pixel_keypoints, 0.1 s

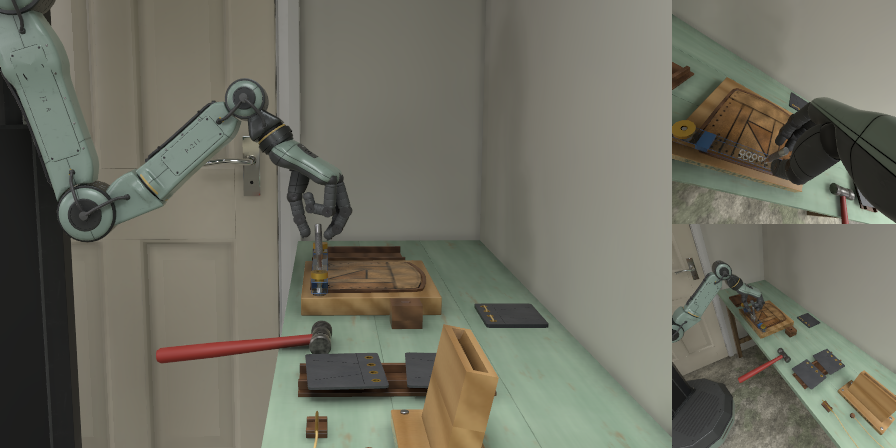R -33 8 1534, 0 99 16, 98 3 -19, 25, tips 20 34 149, 31 78 150, 8 79 150, -14 48 80. Base. Camera 1210, 0 -99 -16

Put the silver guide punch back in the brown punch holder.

R481429503471526502491527503t500506499i500496499m500497499r500500498 B500500500
